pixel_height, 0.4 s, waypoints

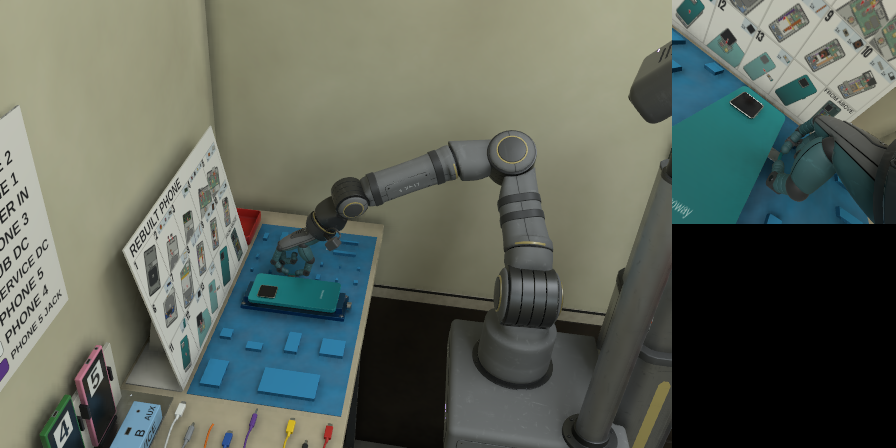R -67 905 1117, -4 99 -14, -97 0 24, 6, tips 15 25 90, 15 50 92, 5 38 54. Base. Camera 928, 2 57 82, 100 -3 0

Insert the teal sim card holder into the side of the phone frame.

R290277023500500500494t500504498i501496498m500500499 B500500500
